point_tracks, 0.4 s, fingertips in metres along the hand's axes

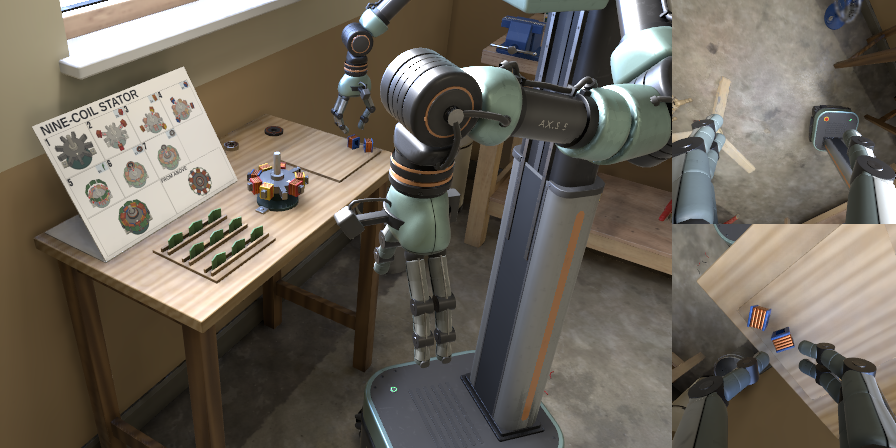R 46 -267 1816, -3 84 55, -91 20 -36, 32, tips 0 -25 145, 12 24 147, -12 24 147. L 75 84 718, -3 84 55, -29 -53 80, 126, tips 0 75 145, 12 -74 147, -12 -74 147. Base. Camera 835, 4 -84 -54
0: (354.0, 81.9, 1.750)
1: (360.5, 122.8, 1.825)
2: (343.2, 125.5, 1.807)
3 thumb: (0.000, -0.025, 0.145)
4 index: (0.012, 0.024, 0.147)
5 middle: (-0.012, 0.024, 0.147)
10: (416.1, 206.6, 0.653)
11: (381.5, 262.5, 0.776)
12: (432.5, 348.6, 0.660)
13 thumb: (0.000, 0.075, 0.145)
14 index: (0.012, -0.074, 0.147)
15 middle: (-0.012, -0.074, 0.147)
base: (0.000, 0.000, 0.000)

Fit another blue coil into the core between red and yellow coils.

0: (353.6, 90.6, 1.762)
1: (359.1, 131.0, 1.836)
2: (343.6, 133.5, 1.819)
3 thumb: (0.000, -0.021, 0.145)
4 index: (0.012, 0.019, 0.147)
5 middle: (-0.012, 0.019, 0.147)
10: (416.1, 206.5, 0.653)
11: (381.5, 262.5, 0.776)
12: (432.4, 348.6, 0.660)
